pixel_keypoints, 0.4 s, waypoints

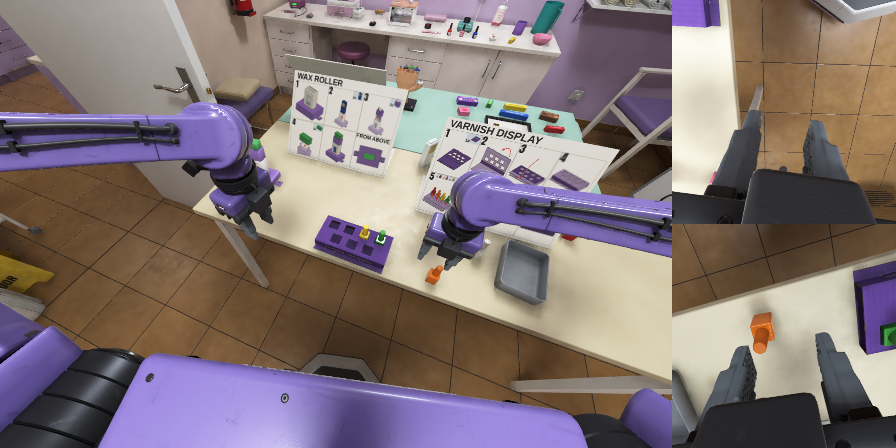R 230 78 539, -1 58 82, -89 -37 25, 50. L -160 2 485, 0 58 81, -51 70 -50, 36. Base. Head 7 55. Camera 1438, 0 -58 -82

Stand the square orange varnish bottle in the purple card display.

R625525621618569602591552600 L403438500413514500431486500 B500500500
